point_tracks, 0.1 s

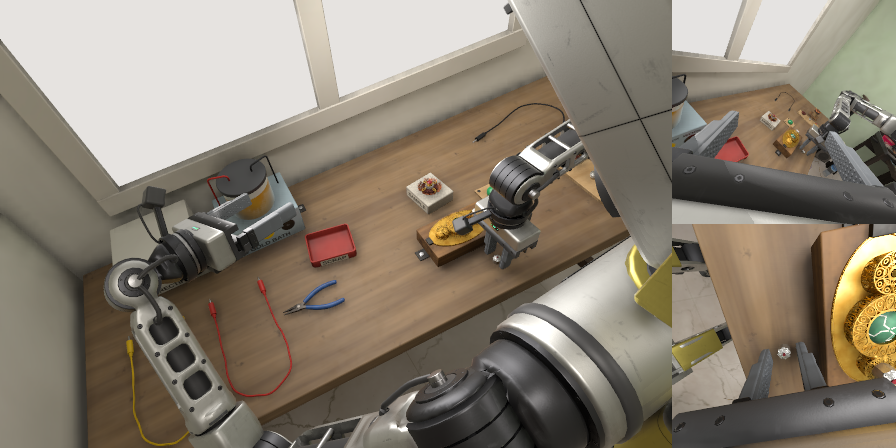R 316 61 817, 16 62 76, -46 -64 62, 31. L -109 -26 629, 69 -49 54, 68 16 -72, 110. Base. Camera 737, -16 -62 -77
0: (506.0, 215.0, 0.725)
1: (506.0, 263.3, 0.801)
2: (487.9, 245.4, 0.833)
10: (193.2, 247.6, 0.565)
11: (288.0, 212.1, 0.583)
12: (240.2, 200.7, 0.676)
base: (0.000, 0.000, 0.000)

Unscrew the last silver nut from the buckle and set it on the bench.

0: (508.7, 204.3, 0.703)
1: (504.9, 256.5, 0.779)
2: (493.0, 235.7, 0.812)
10: (193.1, 247.4, 0.565)
11: (288.0, 212.0, 0.583)
12: (240.2, 200.6, 0.676)
